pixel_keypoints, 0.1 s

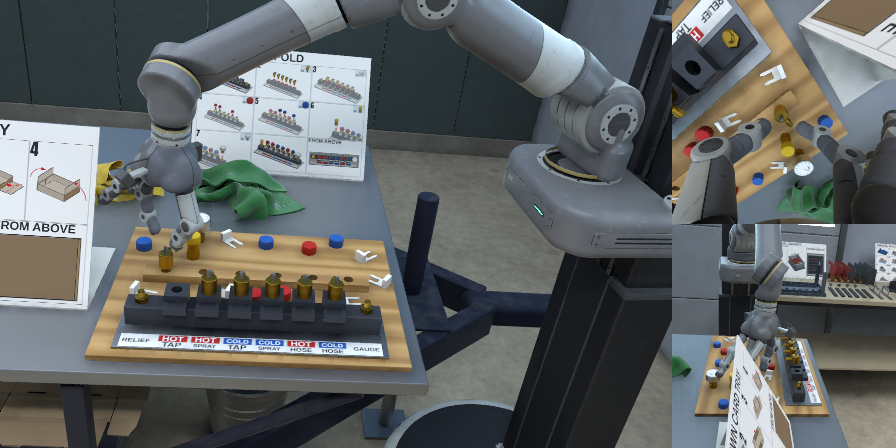R -291 11 1130, -18 82 54, -78 -46 43, 34, tips 0 -29 176, 30 124 157, 0 27 178, -30 124 157. Camera 707, 10 -86 -49

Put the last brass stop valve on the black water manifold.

R333421502341523501319500503t500500500i500500500m500500500
